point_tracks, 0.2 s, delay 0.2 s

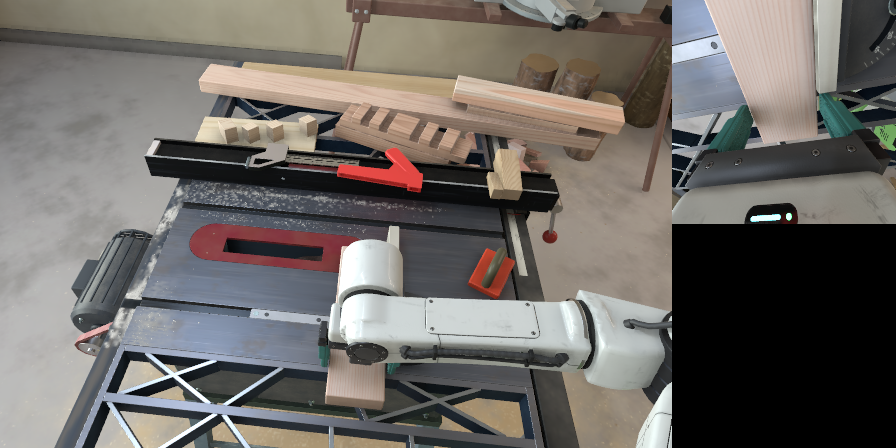R 35 213 732, -3 66 75, 99 9 -4, 94. Camera 731, 4 -66 -75
0: (363.6, 319.6, 0.642)
1: (321.5, 354.4, 0.734)
2: (393.7, 362.1, 0.730)

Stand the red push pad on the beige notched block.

0: (387.8, 283.5, 0.610)
1: (353.8, 324.6, 0.703)
2: (402.8, 332.3, 0.697)
